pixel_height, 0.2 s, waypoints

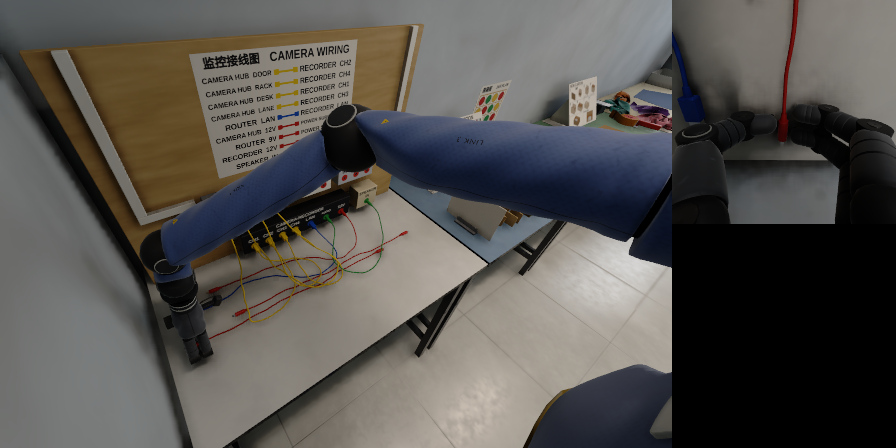R -330 818 377, -4 99 -9, 57 -5 -82, 16, tips 0 -20 159, 15 19 160, -15 18 161. Base. Camera 822, 4 68 74, 100 -6 0

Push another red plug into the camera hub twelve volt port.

R197345001500500500491t500504500i500495500m500494499 B500500500
